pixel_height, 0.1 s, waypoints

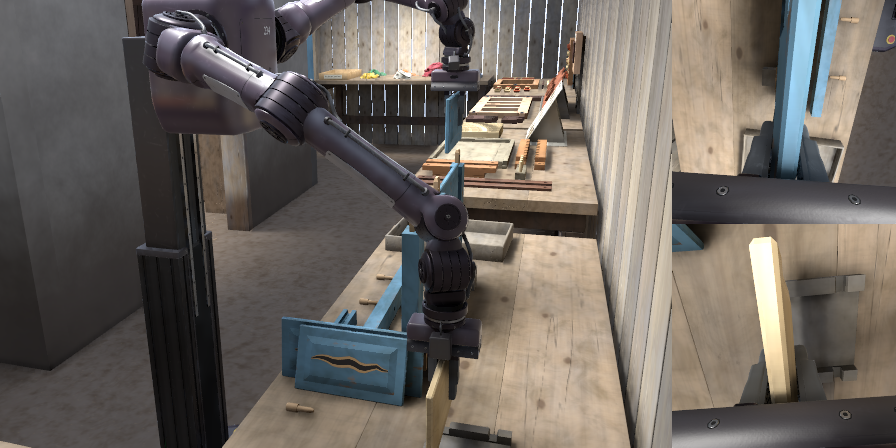R 158 574 921, 1 100 -1, 95 -1 -31, 18. L 284 244 1598, 0 100 0, -95 0 31, 18. Base. Camera 692, -1 30 95, 100 3 0

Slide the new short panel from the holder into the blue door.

R437330218500499501482 L453119449500500500482 B500501500
